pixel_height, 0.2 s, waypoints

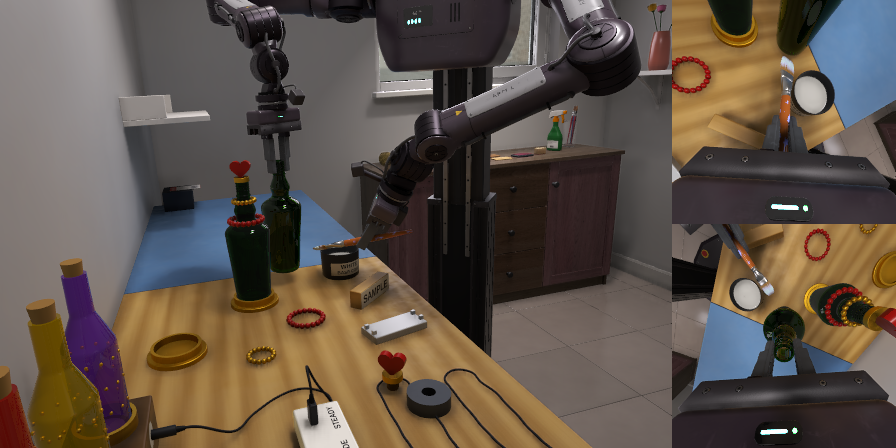R -134 162 1059, 0 100 0, -69 0 -72, 26. L 41 323 1004, -47 84 29, 22 -21 95, 10. Base. Camera 429, -2 27 96, 100 6 0

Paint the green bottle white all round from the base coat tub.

R278165268500500500474 L342248098501496507490 B500500500
